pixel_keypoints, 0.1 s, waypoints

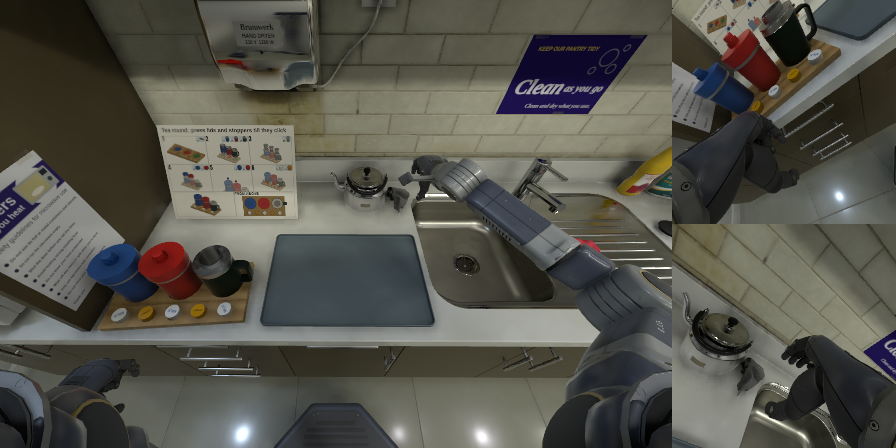R 238 -118 739, 0 35 94, 1 -94 35, 71, tips 15 4 124, 21 89 125, 4 90 125, -12 90 121, -28 91 109. L -431 340 523, 0 66 75, 0 75 -66, 29, tips 15 -16 124, 15 -77 125, 6 -43 74, -10 -40 66, -22 -39 59. Base. Head 0 49. Camera 651, 0 -66 -75

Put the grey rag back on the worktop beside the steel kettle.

R603405431590468437584420446t500500500i499501500l500500500 L247727500285766501297724501t500500500i500500500m500500500r500500500l501499500 B500500500 E500499
